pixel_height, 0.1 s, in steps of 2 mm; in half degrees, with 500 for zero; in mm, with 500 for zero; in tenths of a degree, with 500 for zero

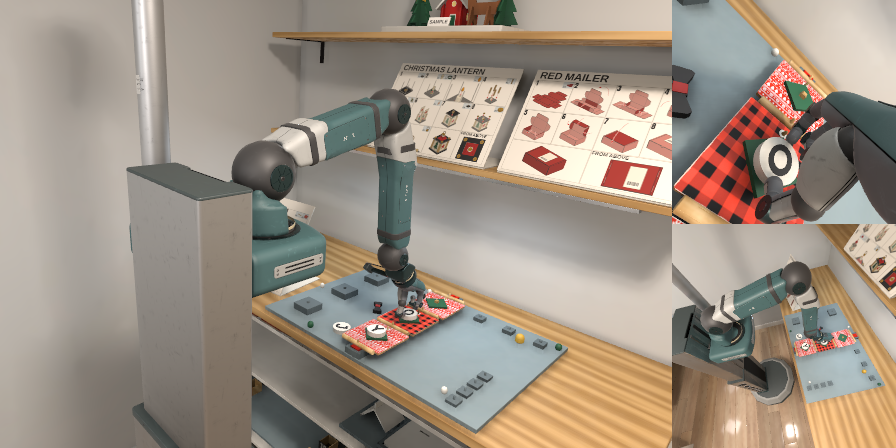R 239 651 1248, 1 100 0, 72 -1 69, 27, tips 16 18 108, 17 75 107, 6 45 63. Base. Camera 1582, 2 30 95, 100 -5 0

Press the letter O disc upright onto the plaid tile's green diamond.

R408314465500500500485t500514496i502485494m500500500
